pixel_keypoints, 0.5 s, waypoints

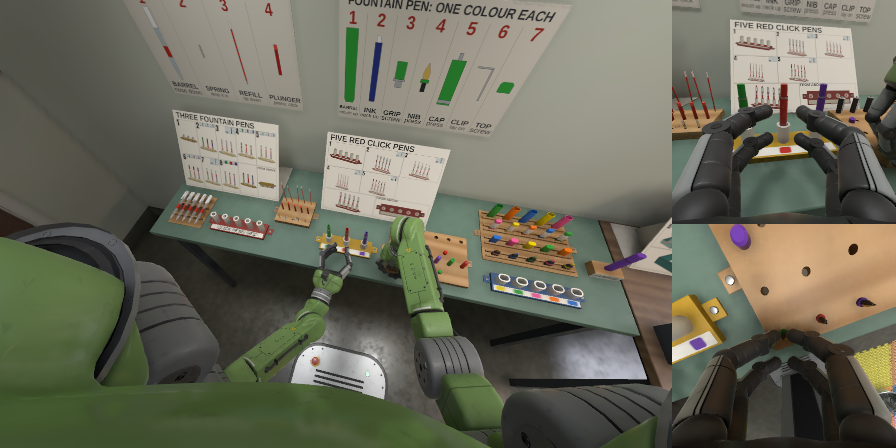R 187 153 870, 0 52 85, 83 48 -30, 6, tips 18 -11 146, 18 11 147, -18 11 146, -18 -11 146. L 14 91 851, 36 -79 50, 93 31 -19, 25, tips 18 20 147, 18 -21 146, -18 -20 146, -18 21 147. Base. Camera 838, 0 -52 -85

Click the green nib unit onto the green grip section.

R560542497551563495555566499t500504500i500494499m500494499r500506499 L490587500508541501498536499t500500500i500500500m500500500r500500500 B500500500
